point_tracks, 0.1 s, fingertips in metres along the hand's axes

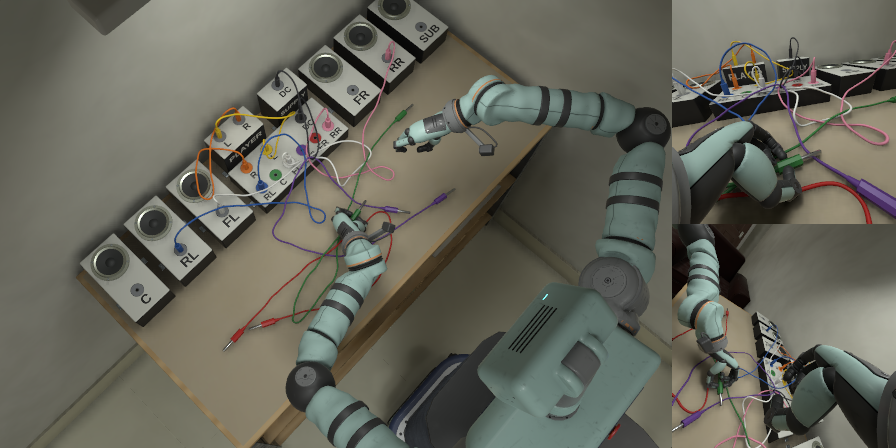R 150 -148 1316, -25 36 90, -96 4 -28, 12, tips 14 22 91, 14 56 91, 5 37 62. L 44 -18 1512, 34 -22 92, 84 51 -18, 4, tips 14 -27 90, 15 -50 92, 6 -37 62. Base. Camera 1421, 0 -34 -94
0: (431.9, 120.5, 1.208)
1: (416.4, 149.9, 1.321)
2: (401.8, 150.0, 1.312)
3 thumb: (0.014, 0.022, 0.091)
4 index: (0.014, 0.056, 0.091)
5 middle: (0.005, 0.037, 0.062)
10: (336.9, 227.0, 1.402)
11: (358.3, 217.9, 1.510)
12: (349.7, 212.7, 1.515)
13 thumb: (0.014, -0.027, 0.090)
14 index: (0.015, -0.050, 0.092)
15 middle: (0.006, -0.037, 0.062)
base: (0.000, 0.000, 0.000)

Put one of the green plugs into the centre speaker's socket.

0: (431.9, 120.5, 1.208)
1: (416.3, 149.9, 1.321)
2: (401.8, 150.1, 1.312)
10: (336.9, 227.0, 1.403)
11: (358.0, 217.8, 1.510)
12: (349.9, 212.9, 1.514)
13 thumb: (0.014, -0.029, 0.090)
14 index: (0.016, -0.047, 0.090)
15 middle: (0.006, -0.036, 0.062)
